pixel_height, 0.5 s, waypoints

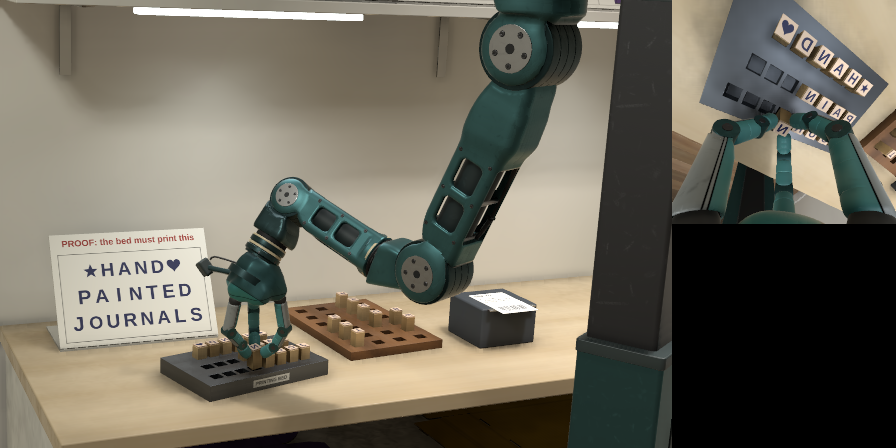R -100 586 1692, 0 99 17, 78 -11 62, 17, tips 0 -17 152, 15 8 152, -15 8 152. Base. Camera 649, 1 22 98, 100 -5 0

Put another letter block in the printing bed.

R255349058496500500485t500504498i493496496m507496496 B500500500
